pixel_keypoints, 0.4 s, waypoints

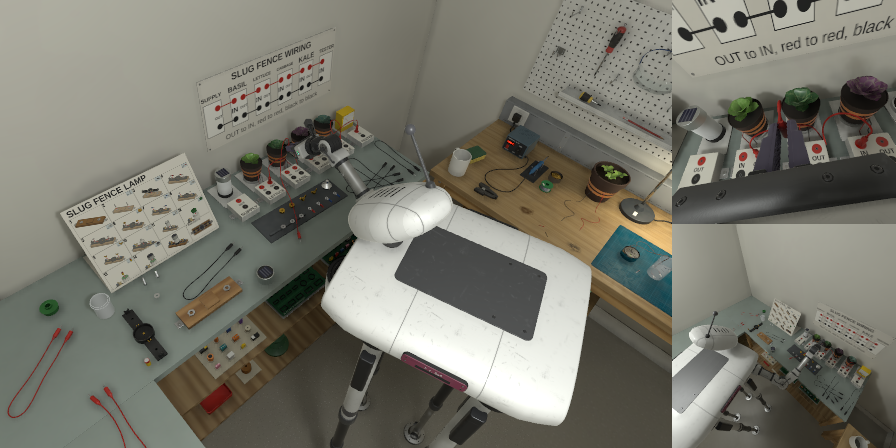R -173 -294 1730, -69 -9 72, 64 -54 54, 10. Base. Camera 2166, 9 -65 -76

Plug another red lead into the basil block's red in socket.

R471393523451393525455391521 B500500500
